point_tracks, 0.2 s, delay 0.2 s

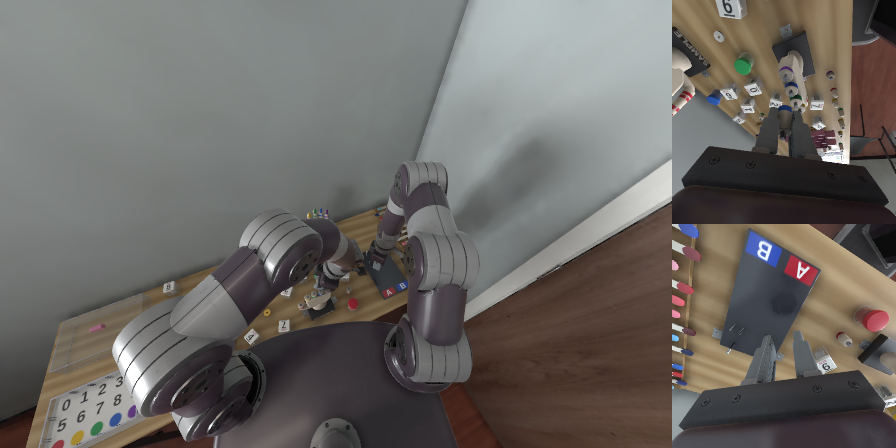R 168 155 883, 0 61 79, -49 69 -53, 27. L -53 190 731, -38 51 77, -14 79 -59, 19. Base. Camera 906, 0 -61 -79
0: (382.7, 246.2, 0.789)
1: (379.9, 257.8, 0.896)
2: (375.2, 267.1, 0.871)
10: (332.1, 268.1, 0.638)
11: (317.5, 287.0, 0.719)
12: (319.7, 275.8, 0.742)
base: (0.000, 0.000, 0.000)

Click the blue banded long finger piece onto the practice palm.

0: (382.7, 246.2, 0.789)
1: (380.0, 257.8, 0.896)
2: (375.3, 267.1, 0.871)
10: (332.7, 272.1, 0.645)
11: (318.7, 287.8, 0.731)
12: (319.7, 282.0, 0.743)
